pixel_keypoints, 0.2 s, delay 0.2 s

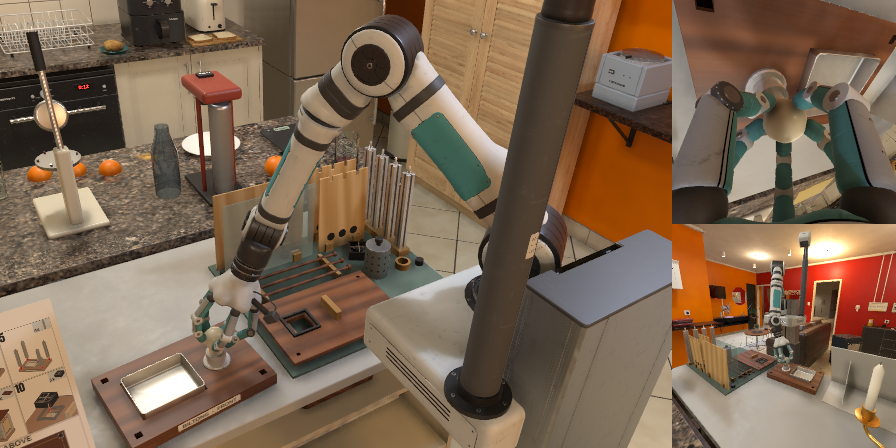R -238 221 1212, -42 85 31, -91 -41 -11, 38, tips 0 -27 146, 27 -9 146, 17 22 145, -16 22 146, -25 -8 147. Base. Camera 935, 5 -85 -53

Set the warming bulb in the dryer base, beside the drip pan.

R403600486388676493371656504t500510495i485504493m492488493r508487493l515504493 B500500500
